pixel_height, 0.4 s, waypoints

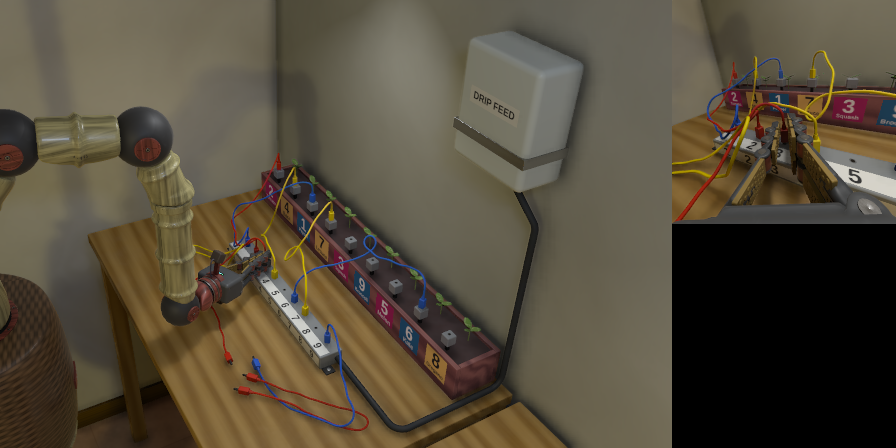R -146 1071 1434, 56 13 82, 83 1 -56, 11. Base. Camera 1141, 2 56 83, 100 -3 0

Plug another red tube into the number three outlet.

R260263056498500500489 B500500500
